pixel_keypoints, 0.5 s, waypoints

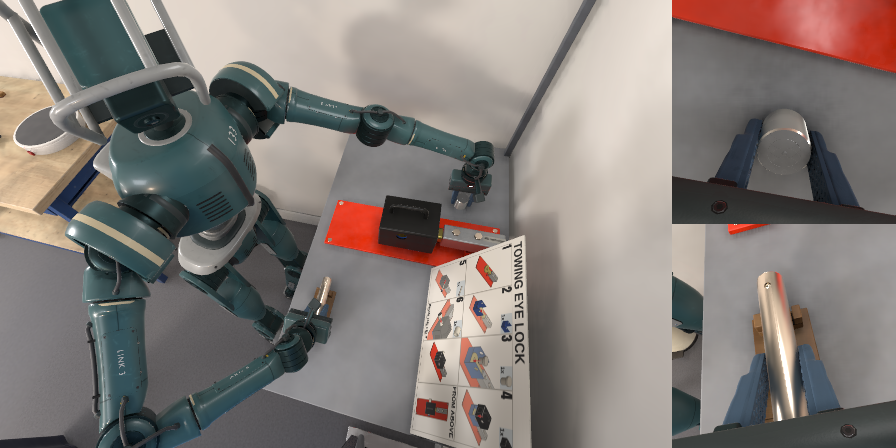R -46 230 879, 24 -22 95, 96 19 -20, 27. L 406 -75 1033, 8 52 85, -96 -18 20, 39. Base. Camera 893, -7 -52 -85

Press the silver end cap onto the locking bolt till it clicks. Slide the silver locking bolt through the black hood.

R477647450487610454494613460 L634407476620452464626453471 B500500500
